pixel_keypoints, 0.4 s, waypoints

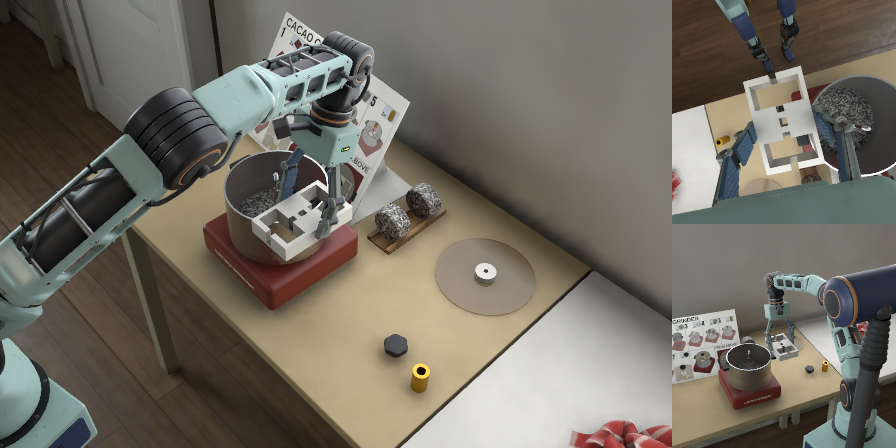R -54 -19 1257, -24 81 54, -67 -54 51, 89. Base. Camera 1160, 0 -69 -73

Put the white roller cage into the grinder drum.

R477370506466483510451425518
